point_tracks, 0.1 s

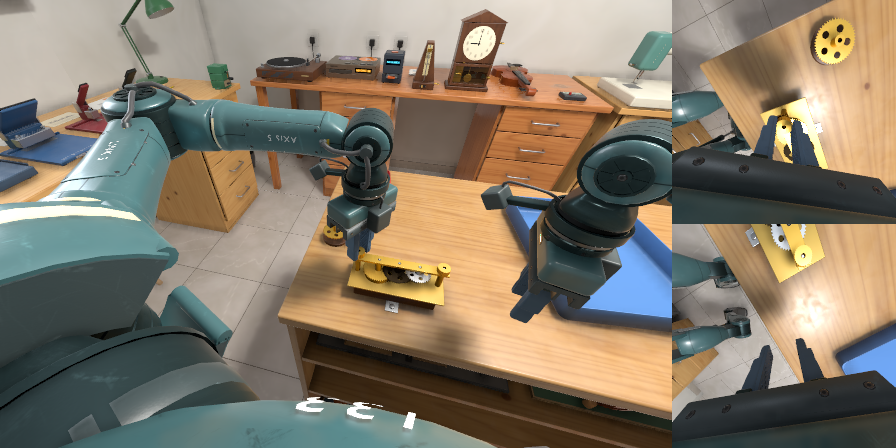R 254 104 373, 0 75 66, 48 -58 66, 34. L 42 45 492, -1 75 66, 75 -43 50, 21. Base. Head 38 42. Camera 452, 0 -75 -67
0: (572.0, 235.8, 0.293)
1: (520.9, 314.8, 0.355)
2: (522.0, 284.7, 0.390)
10: (363.0, 193.2, 0.413)
11: (365.9, 242.5, 0.502)
12: (349.9, 253.3, 0.482)
base: (0.000, 0.000, 0.000)
head: (0.661, 0.729)

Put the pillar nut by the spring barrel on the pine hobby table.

0: (572.3, 235.3, 0.293)
1: (521.0, 314.5, 0.355)
2: (522.1, 284.3, 0.390)
10: (362.9, 192.6, 0.412)
11: (362.0, 242.5, 0.501)
12: (353.9, 252.6, 0.482)
head: (0.659, 0.729)
